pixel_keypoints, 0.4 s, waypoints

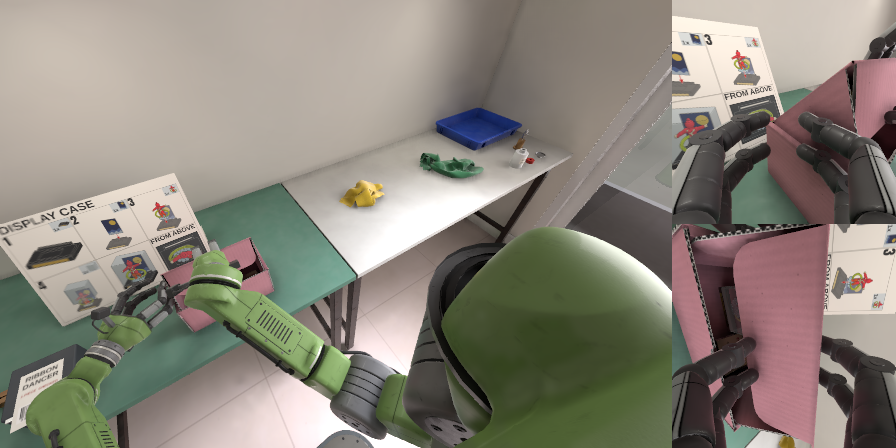R -307 103 672, -42 -2 91, -33 -93 -17, 55, tips 18 -35 147, 18 36 147, -18 36 147, -18 -36 147. L -448 163 669, 11 -61 79, 99 7 -8, 27, tips 19 21 146, 18 -22 147, -18 -22 146, -18 21 147. Base. Head -37 45. Camera 725, 0 -71 -71

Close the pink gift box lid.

R385595513388590510377556506t500500500i500498500m500497500r500501500 L289664511332600511316597511t500501500i500500500r500503501 B500501499 E501500
